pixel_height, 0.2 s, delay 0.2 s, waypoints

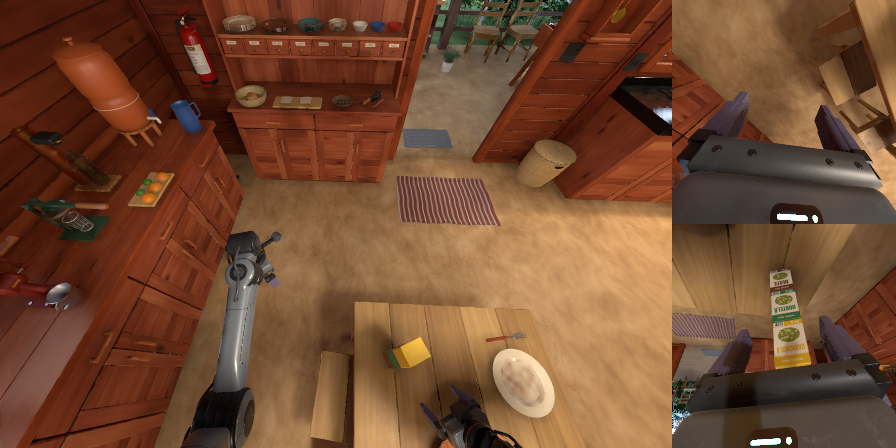R 293 798 -67, -18 89 42, -92 0 -38, 94. L -235 736 289, 4 100 4, 63 0 -78, 94. Base. Camera 1131, 0 83 55, 100 0 0

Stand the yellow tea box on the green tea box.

done
